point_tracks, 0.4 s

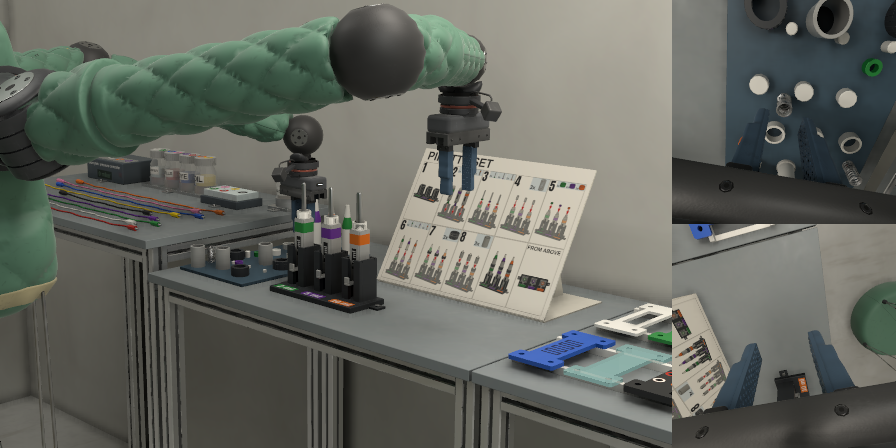R 203 -65 1861, 0 98 21, -71 15 -69, 46. L -72 10 2466, 0 98 21, -65 -16 74, 29. Camera 591, 0 -98 -20
0: (458.0, 112.7, 1.836)
1: (468.6, 182.0, 1.884)
2: (443.6, 186.8, 1.839)
10: (302.1, 174.2, 2.442)
11: (295.4, 225.8, 2.485)
12: (309.4, 229.4, 2.448)

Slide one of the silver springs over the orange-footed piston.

0: (457.9, 112.6, 1.837)
1: (468.5, 181.9, 1.884)
2: (443.4, 186.7, 1.839)
10: (301.8, 177.8, 2.443)
11: (295.1, 229.4, 2.486)
12: (309.1, 233.1, 2.450)
